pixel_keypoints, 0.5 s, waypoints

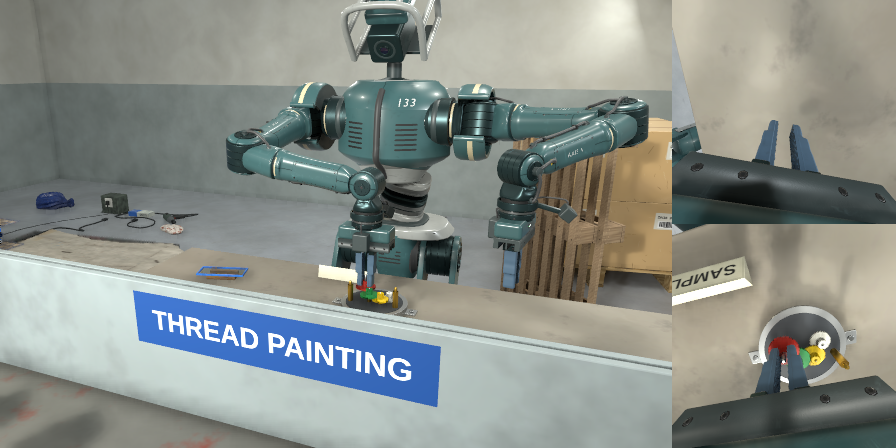R 64 119 1153, 0 96 28, 93 11 -36, 11. L 326 102 1003, 2 96 28, -53 25 -81, 18. Base. Camera 492, 0 -96 -28

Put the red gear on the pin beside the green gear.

R530503501519581504538585499 L678488500 B500500500
